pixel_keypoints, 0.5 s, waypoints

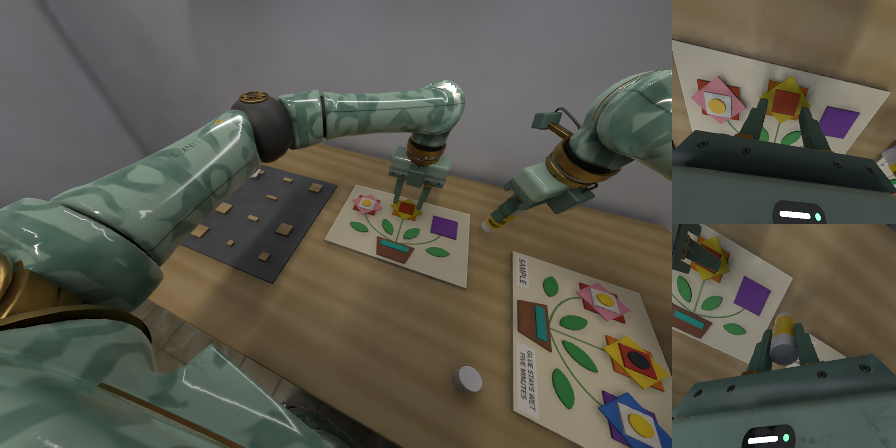R 319 -22 422, -1 44 90, 95 -28 15, 29. L 172 -55 542, 0 66 75, 92 30 -26, 44. Base. Head 32 49. Camera 413, 0 -66 -75

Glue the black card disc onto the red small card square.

R730418499661485501679477497 L487392423498473425482455448 B500500500
